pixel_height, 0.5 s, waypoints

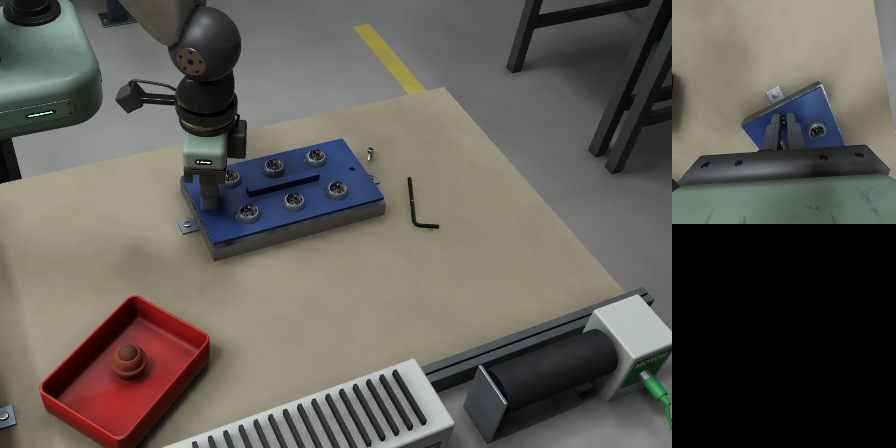R -94 705 722, 1 100 0, -4 0 100, 9. Camera 751, 7 71 70, 100 -9 0

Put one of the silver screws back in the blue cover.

R207195045501619500491
